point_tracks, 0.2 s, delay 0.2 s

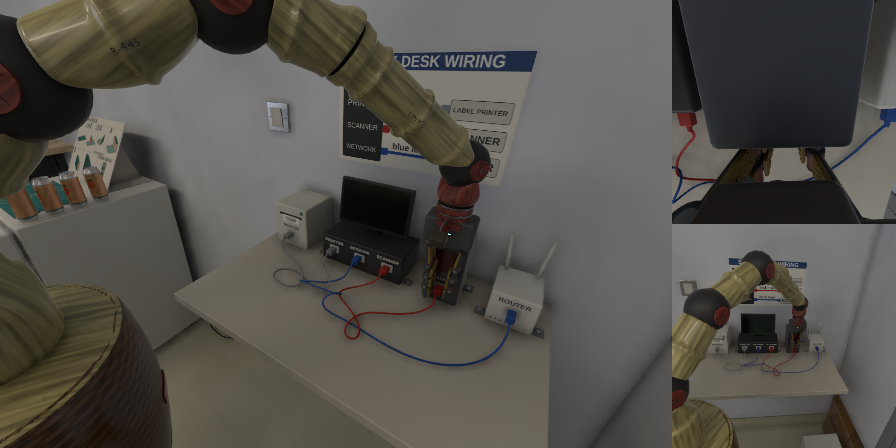R 222 139 650, 0 88 48, 85 25 -47, 25. Base. Camera 483, 1 -88 -47
0: (446.9, 240.1, 0.593)
1: (426.8, 283.5, 0.661)
2: (447.6, 290.9, 0.640)
base: (0.000, 0.000, 0.000)

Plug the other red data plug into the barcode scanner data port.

0: (448.3, 233.8, 0.580)
1: (427.5, 278.8, 0.647)
2: (448.8, 286.1, 0.626)
